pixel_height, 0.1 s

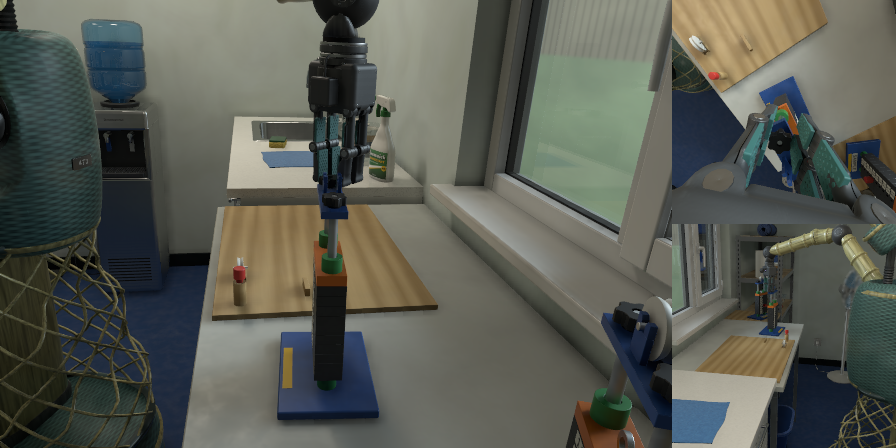R 11 180 708, 0 100 0, 79 0 -61, 29. Base. Camera 494, 1 35 94, 100 -4 0

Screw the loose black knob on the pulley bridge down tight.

R335168314499473500514 B500500500
